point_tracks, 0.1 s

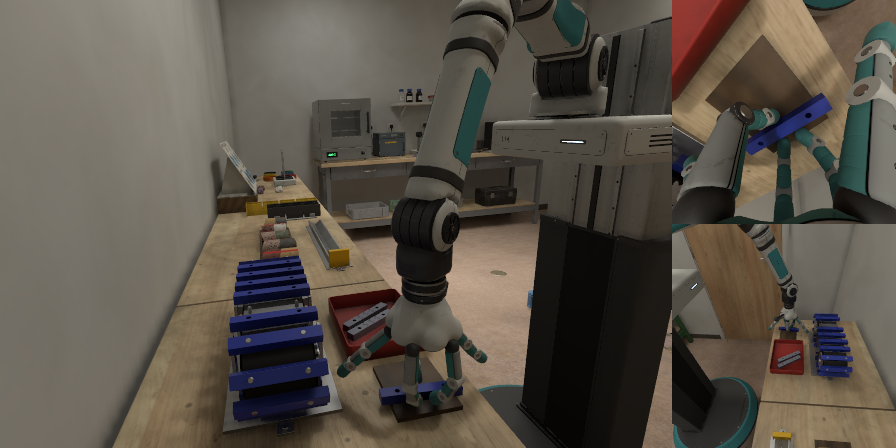R 127 241 547, 5 96 26, 11 26 -96, 30, tips 0 -23 146, 110 -36 132, 13 19 147, -14 19 146, -113 -37 129. Base. Camera 407, -4 -96 -26
0: (422.1, 312.7, 0.516)
1: (415.3, 374.4, 0.571)
2: (426.6, 397.2, 0.524)
3: (0.000, -0.023, 0.146)
4: (0.110, -0.036, 0.132)
5: (0.013, 0.019, 0.147)
6: (-0.014, 0.019, 0.146)
7: (-0.113, -0.037, 0.129)
base: (0.000, 0.000, 0.000)

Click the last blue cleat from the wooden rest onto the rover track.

0: (421.9, 312.7, 0.516)
1: (415.5, 375.1, 0.570)
2: (426.0, 396.3, 0.526)
3: (0.000, -0.020, 0.146)
4: (0.114, -0.037, 0.128)
5: (0.011, 0.016, 0.147)
6: (-0.012, 0.017, 0.146)
7: (-0.113, -0.036, 0.129)
